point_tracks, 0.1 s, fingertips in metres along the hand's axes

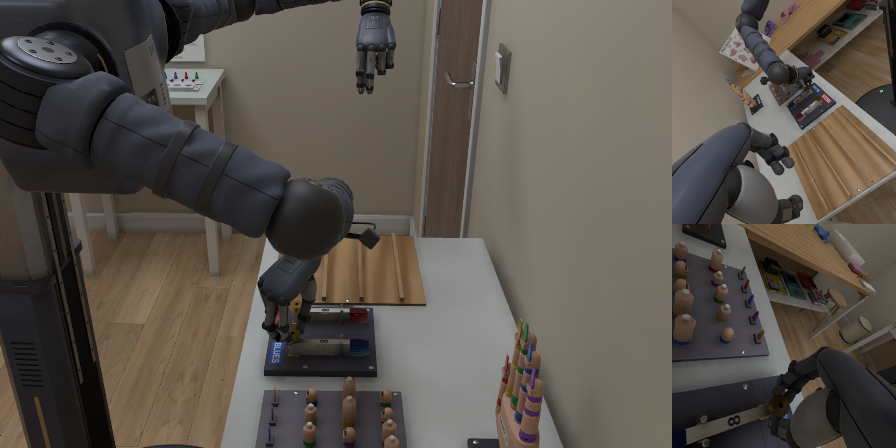R -70 174 1098, 0 89 45, -68 33 -65, 17, tips 15 31 124, 24 62 125, 7 63 125, -10 40 60, -21 39 54. L 60 -283 1371, -1 89 45, 6 -45 89, 30, tips 15 -24 124, 24 -69 125, 7 -69 125, -10 -40 66, -21 -39 60. Camera 699, 0 -89 -45
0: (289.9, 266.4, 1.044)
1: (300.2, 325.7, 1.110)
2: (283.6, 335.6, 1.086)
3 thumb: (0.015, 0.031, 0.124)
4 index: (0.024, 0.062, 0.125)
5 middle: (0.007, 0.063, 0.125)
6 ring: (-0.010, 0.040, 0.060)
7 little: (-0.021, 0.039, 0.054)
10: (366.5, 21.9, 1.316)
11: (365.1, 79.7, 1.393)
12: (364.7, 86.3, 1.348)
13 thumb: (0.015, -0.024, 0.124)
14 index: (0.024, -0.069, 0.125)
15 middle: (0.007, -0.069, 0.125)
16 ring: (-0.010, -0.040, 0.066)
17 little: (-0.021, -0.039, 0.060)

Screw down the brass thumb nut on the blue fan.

0: (289.9, 267.3, 1.043)
1: (298.4, 330.1, 1.101)
2: (285.4, 333.0, 1.094)
3 thumb: (0.016, 0.043, 0.120)
4 index: (0.023, 0.056, 0.123)
5 middle: (0.006, 0.055, 0.123)
6 ring: (-0.010, 0.040, 0.058)
7 little: (-0.021, 0.040, 0.053)
10: (366.4, 21.8, 1.316)
11: (365.0, 79.6, 1.392)
12: (364.6, 86.2, 1.348)
16 ring: (-0.010, -0.041, 0.066)
